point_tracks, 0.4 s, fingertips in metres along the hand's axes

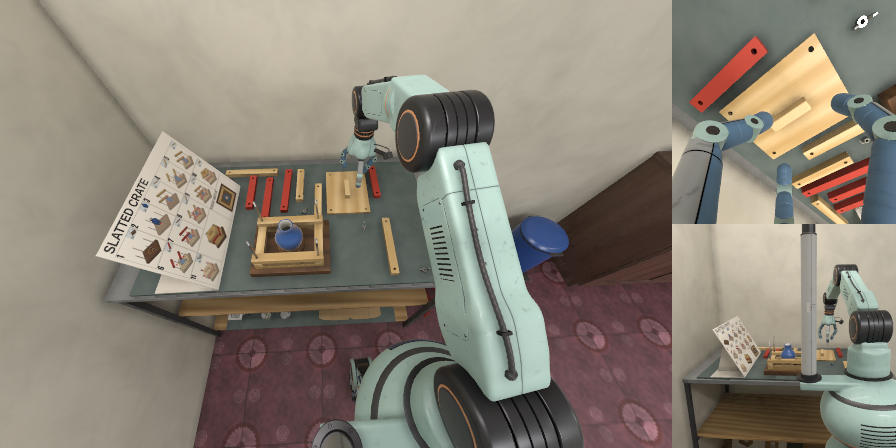R 80 -183 833, -1 55 84, -91 35 -24, 76, tips 0 -21 147, 50 29 147, -50 29 147. Base. Camera 737, 0 -54 -84
0: (361.7, 141.8, 0.732)
1: (370.0, 166.5, 0.844)
2: (345.7, 174.5, 0.821)
3 thumb: (0.000, -0.021, 0.147)
4 index: (0.050, 0.029, 0.147)
5 middle: (-0.050, 0.029, 0.147)
base: (0.000, 0.000, 0.000)

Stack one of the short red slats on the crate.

0: (378.4, 147.1, 0.809)
1: (385.9, 171.4, 0.913)
2: (361.2, 173.5, 0.908)
